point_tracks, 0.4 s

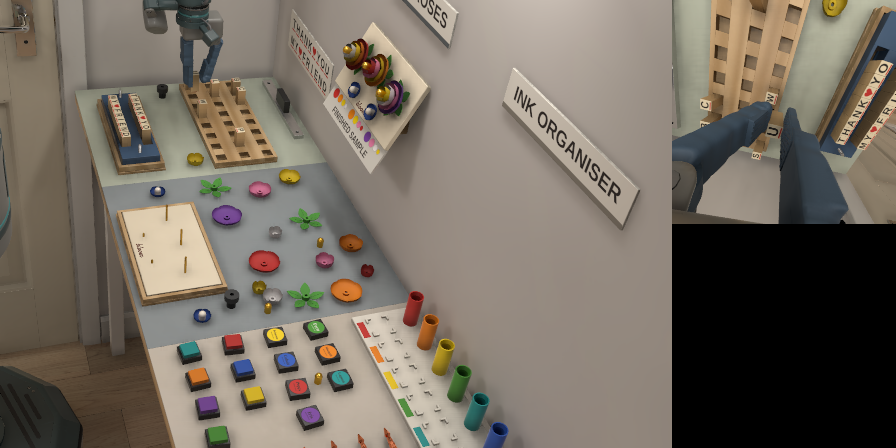R -310 -312 1830, -13 78 62, -93 13 -35, 17. Base. Camera 1886, 13 -77 -62
0: (191.8, 26.7, 1.756)
1: (199.0, 77.4, 1.836)
2: (182.1, 78.5, 1.824)
base: (0.000, 0.000, 0.000)

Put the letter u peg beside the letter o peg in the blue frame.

0: (175.7, 48.4, 1.680)
1: (179.1, 100.7, 1.757)
2: (169.4, 101.4, 1.750)
